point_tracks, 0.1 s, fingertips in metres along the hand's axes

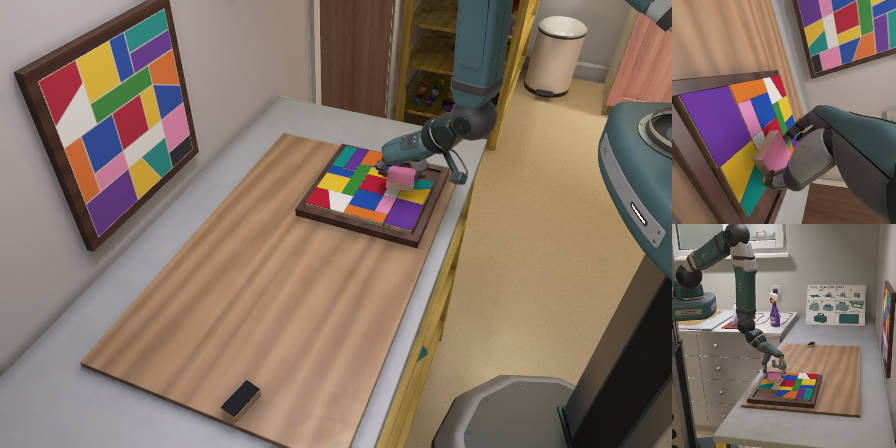R 132 -101 1122, 8 38 92, -98 -14 14, 34, tips 15 13 125, 15 79 125, 6 45 64. Base. Camera 746, 0 -75 -66
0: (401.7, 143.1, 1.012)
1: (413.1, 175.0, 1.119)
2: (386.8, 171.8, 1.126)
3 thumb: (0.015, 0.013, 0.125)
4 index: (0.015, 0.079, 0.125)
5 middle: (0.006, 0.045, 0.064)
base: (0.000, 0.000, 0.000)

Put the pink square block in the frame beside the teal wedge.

0: (412.4, 131.9, 1.048)
1: (422.2, 164.8, 1.152)
2: (404.3, 161.5, 1.161)
3 thumb: (0.016, 0.020, 0.124)
4 index: (0.016, 0.072, 0.124)
